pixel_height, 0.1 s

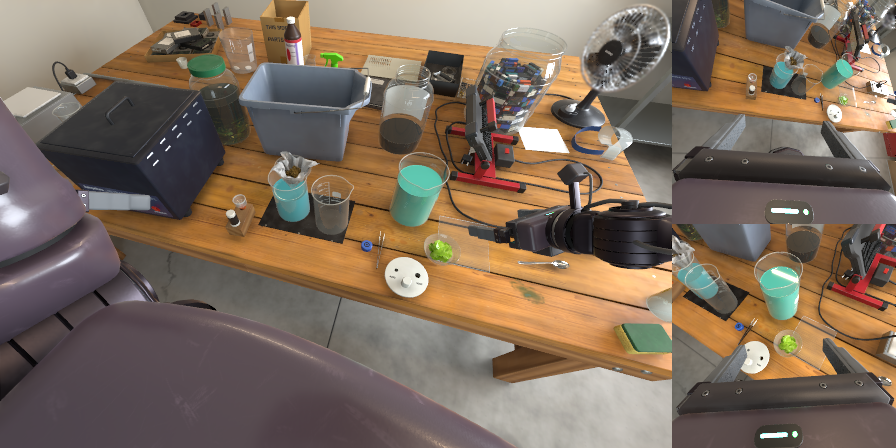R 329 453 319, -22 74 63, 94 0 33, 110. L -326 310 258, 40 73 55, 92 -28 -28, 110. Base. Camera 728, 0 82 57, 100 0 0

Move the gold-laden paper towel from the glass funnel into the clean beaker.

R500222275500500500500 L113200418500500500500 B498541500
